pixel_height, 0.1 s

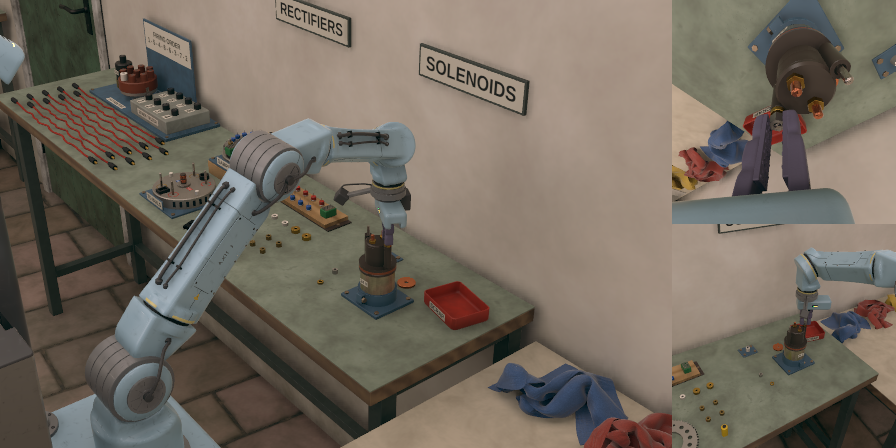R 93 913 1617, 0 100 -1, -16 1 99, 11. Camera 1080, 0 48 88, 100 1 0

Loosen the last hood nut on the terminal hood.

R386234166500445500495
